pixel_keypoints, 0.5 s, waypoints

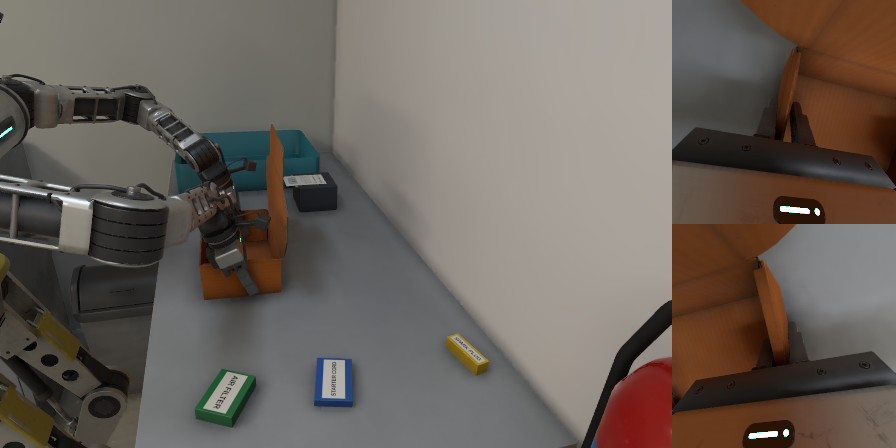R -172 126 979, 33 80 50, 22 45 -87, 13. L -221 11 1171, 37 79 48, 23 42 -88, 19. Base. Camera 562, 3 -90 -43

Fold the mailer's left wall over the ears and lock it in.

R388531505415593502416603508 L386450507410515511409506503 B500500500
